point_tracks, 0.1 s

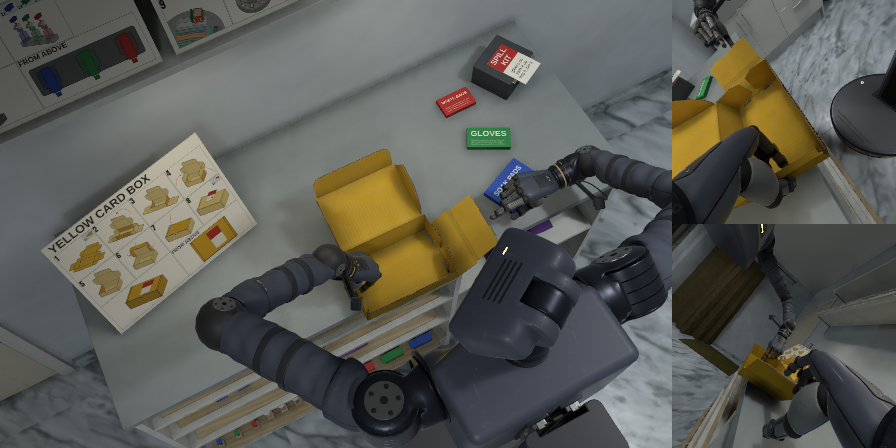R 397 -20 1735, -58 57 58, -71 0 -70, 48, tips 15 4 126, 15 91 126, 6 44 74, -10 40 66, -22 39 60. L 53 155 1734, -15 51 85, -88 32 -35, 1, tips 15 -32 124, 17 -51 124, 6 -45 63, -10 -43 56, -22 -42 51. Base. Camera 2530, -9 -41 -91
0: (542.8, 183.3, 1.665)
1: (512.9, 214.5, 1.759)
2: (496.7, 214.2, 1.712)
3: (0.015, 0.004, 0.126)
4: (0.015, 0.091, 0.126)
5: (0.006, 0.044, 0.074)
6: (-0.010, 0.040, 0.066)
7: (-0.022, 0.039, 0.060)
10: (367.6, 265.5, 1.632)
11: (353.9, 290.8, 1.730)
12: (361.7, 287.7, 1.737)
13: (0.015, -0.032, 0.124)
14: (0.017, -0.051, 0.124)
15: (0.006, -0.045, 0.063)
16: (-0.010, -0.043, 0.056)
17: (-0.022, -0.042, 0.051)
base: (0.000, 0.000, 0.000)

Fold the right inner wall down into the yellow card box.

0: (541.8, 184.6, 1.672)
1: (511.3, 215.6, 1.764)
2: (496.7, 215.3, 1.721)
3: (0.015, 0.007, 0.125)
4: (0.015, 0.080, 0.126)
6: (-0.010, 0.041, 0.066)
7: (-0.022, 0.039, 0.059)
10: (367.4, 266.5, 1.636)
11: (353.5, 291.9, 1.734)
12: (360.9, 288.9, 1.741)
13: (0.019, -0.057, 0.114)
14: (0.021, -0.032, 0.115)
16: (-0.010, -0.043, 0.055)
17: (-0.021, -0.041, 0.052)
